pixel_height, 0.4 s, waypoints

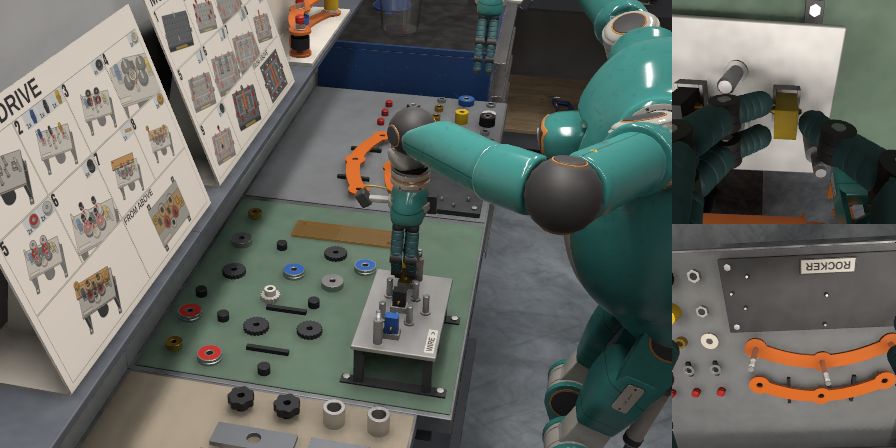R 313 666 1793, 0 100 0, -22 0 -98, 126, tips 0 -75 146, 12 74 147, -12 74 147. L 114 800 1205, 0 100 0, 22 0 98, 16, tips 0 18 145, 12 -15 147, -12 -15 146. Base. Camera 919, 0 52 86, 100 0 0

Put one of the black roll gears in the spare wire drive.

R485053253500501500500 L404252141500501500502t500500500i500498500m500498500 B500500500
